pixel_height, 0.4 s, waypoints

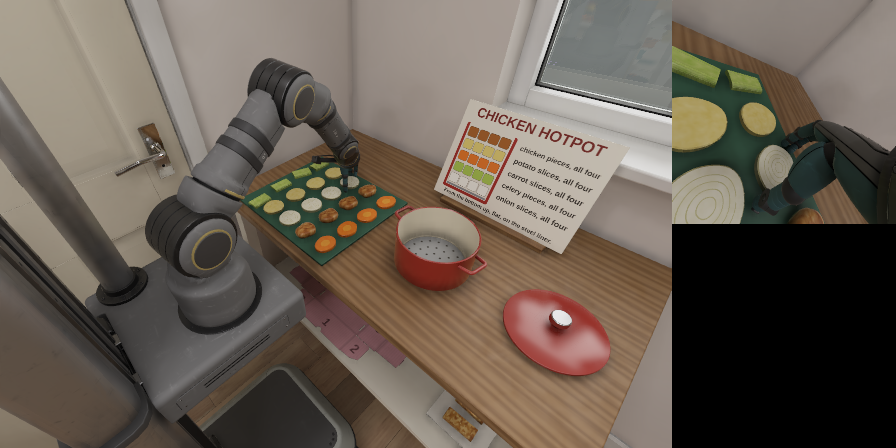R 15 606 868, 0 100 1, 28 -1 96, 69, tips 13 -2 105, 18 80 106, 4 79 105. Base. Camera 625, -3 67 74, 100 4 0

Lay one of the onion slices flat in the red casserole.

R348180020499500500497t500504500i500497500m500496500 B500500500
